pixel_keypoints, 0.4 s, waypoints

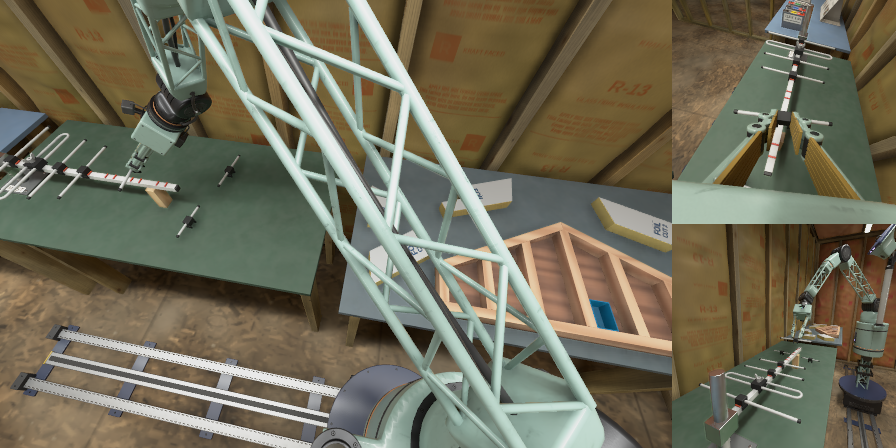R -580 -187 830, -73 31 61, 7 -85 52, 27. Base. Camera 799, 0 -55 -84

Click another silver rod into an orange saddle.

R285380528272408535276400519 B500499500
